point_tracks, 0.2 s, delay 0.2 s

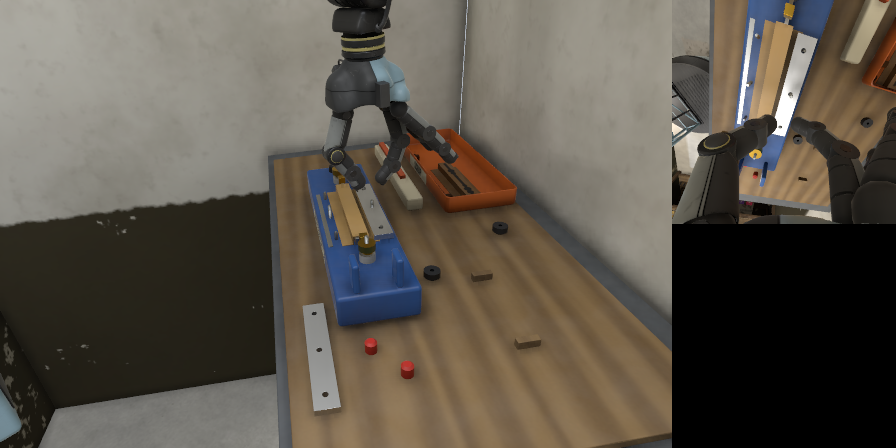R 53 -79 730, 9 86 51, 93 -25 26, 17, tips 0 -21 176, 30 125 156, 0 19 178, -30 124 157. Camera 455, -7 -86 -50
0: (364.9, 95.7, 0.670)
1: (358.1, 174.9, 0.725)
2: (379.8, 169.7, 0.735)
3: (0.000, -0.021, 0.176)
4: (0.030, 0.125, 0.156)
5: (0.000, 0.019, 0.178)
6: (-0.030, 0.124, 0.157)

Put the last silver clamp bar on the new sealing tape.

0: (353.4, 106.9, 0.627)
1: (351.7, 192.6, 0.674)
2: (364.8, 182.0, 0.701)
3: (0.000, -0.022, 0.176)
6: (-0.030, 0.125, 0.157)
